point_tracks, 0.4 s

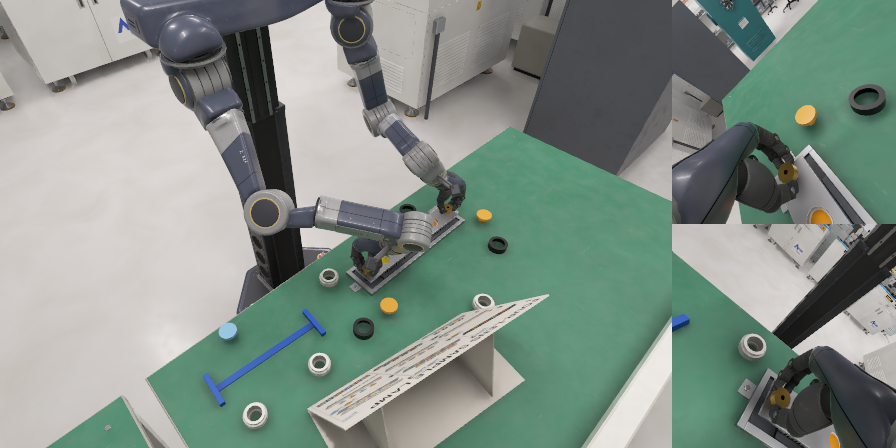R 77 110 1083, 3 69 72, -70 -50 51, 19, tips 15 29 125, 24 62 125, 6 65 126, -10 40 66, -22 39 59. L 313 -47 1224, 2 69 72, -85 39 -34, 20, tips 15 -30 124, 24 -64 125, 6 -65 126, -10 -40 65, -22 -40 59. Base. Camera 906, -3 -69 -72
0: (367.2, 234.7, 0.996)
1: (371.9, 271.5, 1.073)
2: (360.4, 262.8, 1.092)
3: (0.015, 0.029, 0.125)
4: (0.024, 0.062, 0.125)
5: (0.006, 0.065, 0.126)
6: (-0.010, 0.040, 0.066)
7: (-0.022, 0.039, 0.059)
10: (453.8, 173.1, 1.138)
11: (441.0, 209.0, 1.217)
12: (451.9, 203.6, 1.231)
13: (0.015, -0.030, 0.124)
14: (0.024, -0.064, 0.125)
15: (0.006, -0.065, 0.126)
16: (-0.010, -0.040, 0.065)
17: (-0.022, -0.040, 0.059)
base: (0.000, 0.000, 0.000)

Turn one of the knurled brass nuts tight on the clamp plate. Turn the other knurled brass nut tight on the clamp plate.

0: (367.2, 234.5, 0.996)
1: (368.7, 270.0, 1.076)
2: (363.4, 264.2, 1.089)
3: (0.017, 0.051, 0.117)
4: (0.022, 0.051, 0.121)
5: (0.005, 0.052, 0.120)
6: (-0.010, 0.040, 0.061)
7: (-0.020, 0.039, 0.055)
10: (453.5, 173.4, 1.138)
11: (442.6, 207.6, 1.222)
12: (450.1, 205.4, 1.228)
13: (0.016, -0.048, 0.119)
14: (0.023, -0.057, 0.123)
15: (0.005, -0.056, 0.122)
16: (-0.010, -0.040, 0.061)
17: (-0.021, -0.040, 0.056)
